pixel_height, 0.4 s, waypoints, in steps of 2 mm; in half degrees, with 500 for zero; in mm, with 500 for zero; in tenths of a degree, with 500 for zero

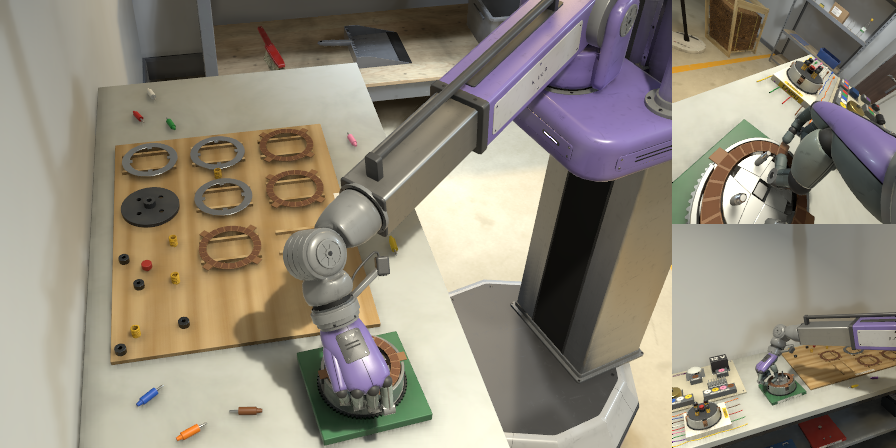R 56 938 680, 13 99 4, 38 -1 -92, 4, tips 17 27 104, 19 59 105, 7 33 70, -8 28 64, -17 31 57. Base. Camera 1847, 0 67 74, 100 0 0

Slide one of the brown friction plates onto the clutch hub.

R374397457494500499496t499502498i501494496m500500500r500500499l501500501 B500500500
